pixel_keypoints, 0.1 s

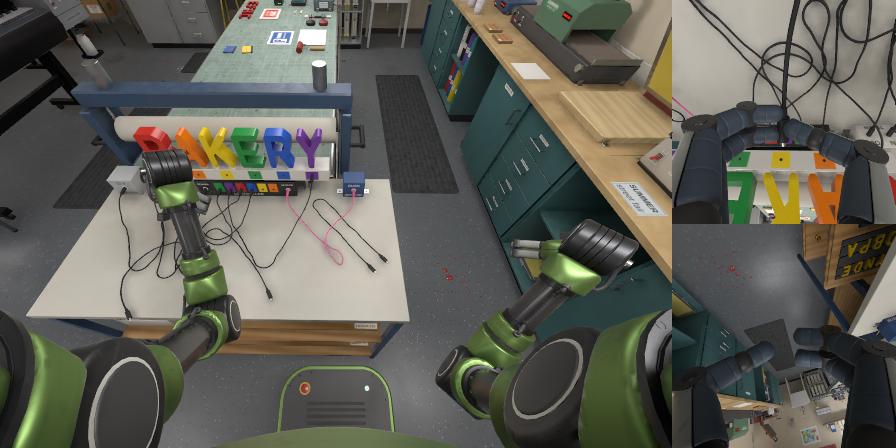R 485 74 662, -11 9 99, -98 -19 -9, 18, tips 0 -18 130, 12 17 130, -12 17 130. L -405 -46 745, 6 35 93, -99 -12 11, 2, tips 0 9 125, 12 -10 130, -12 -10 131. Base. Head 0 55. Camera 747, 0 -57 -82

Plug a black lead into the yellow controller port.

R731542500692543501677539500t500500500i500501500m500501500 L371443599387475578391476579t500484489i500515490m500518489 B500500500
